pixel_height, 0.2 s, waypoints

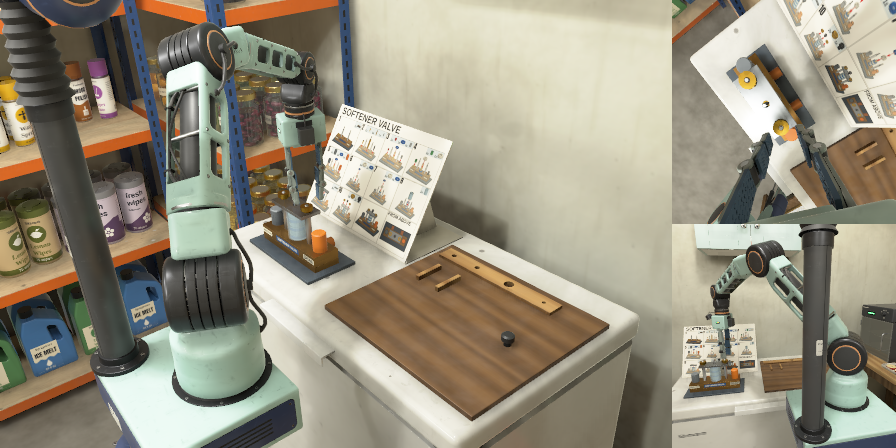R -104 595 1300, 0 100 0, 95 0 30, 42. Base. Camera 784, -3 46 89, 100 7 0

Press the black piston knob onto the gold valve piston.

R318187209500496500500 B500500500
